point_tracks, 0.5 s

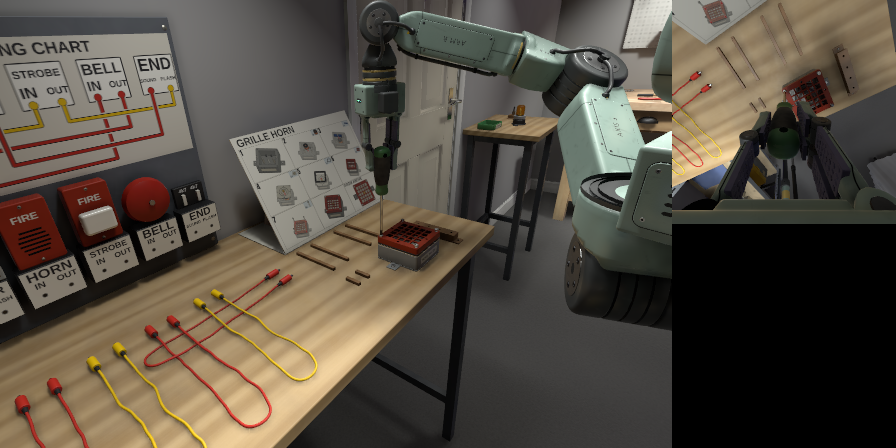R 90 -130 755, 6 90 43, 94 -20 29, 31. Base. Camera 449, -6 -90 -44
0: (378.5, 97.8, 0.703)
1: (367.5, 161.1, 0.748)
2: (390.0, 157.4, 0.763)
base: (0.000, 0.000, 0.000)

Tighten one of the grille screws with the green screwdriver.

0: (378.2, 97.7, 0.704)
1: (368.6, 160.0, 0.755)
2: (388.8, 158.3, 0.757)
